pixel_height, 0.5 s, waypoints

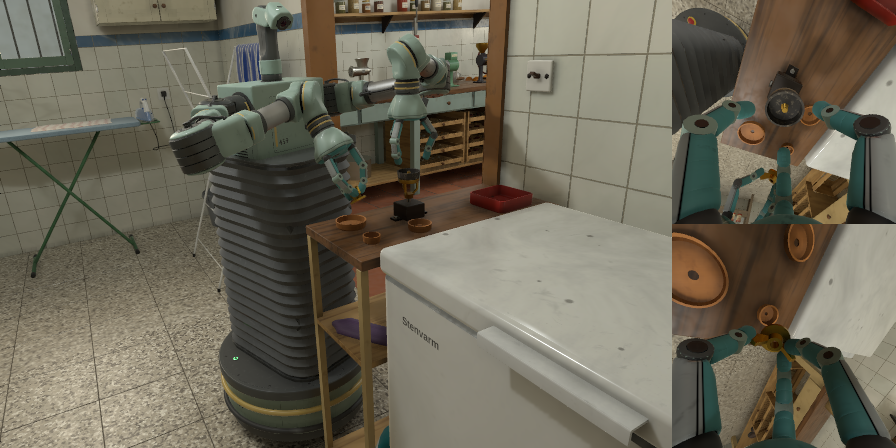R 27 307 1058, 43 84 -33, 34 -50 -80, 25, tips 0 -44 146, 8 5 147, -8 5 147. L 164 265 1202, 0 100 0, 99 0 -11, 74, tips 0 45 147, 39 -23 147, -39 -23 147. Base. Camera 430, -2 34 94, 100 6 0

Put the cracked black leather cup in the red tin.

R356188124500500499485t500510499i485496492m515495492 L407154165500500500501t500500500i500500500m500500500
